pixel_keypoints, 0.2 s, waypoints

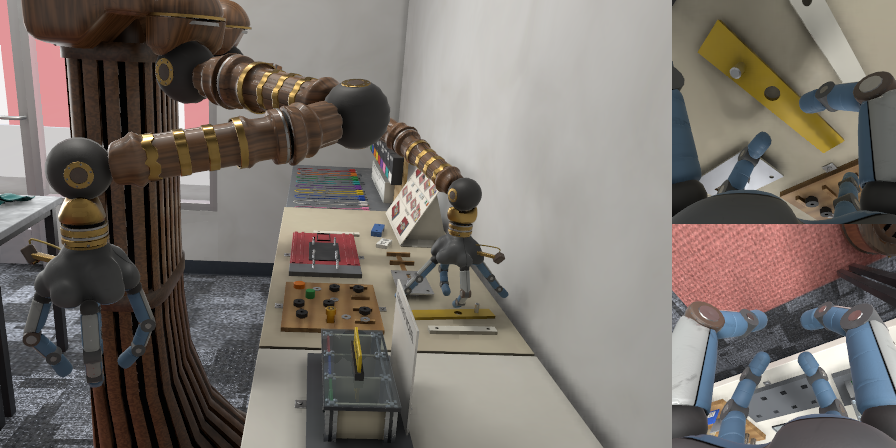R -349 198 821, -5 96 29, 93 -6 37, 60, tips 0 -40 179, 40 0 179, 0 40 179, -40 0 179. L 301 196 1473, -6 96 29, 15 29 -94, 53, tips 0 36 167, 143 0 160, 0 -37 167, -141 0 162. Base. Camera 644, 5 -96 -29

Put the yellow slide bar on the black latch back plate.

R254588500228709499291695501t500500500i500500501m500500501r500500501 L618555503618630501608610506t500500500i504500497m500500500r497500497 B500500500
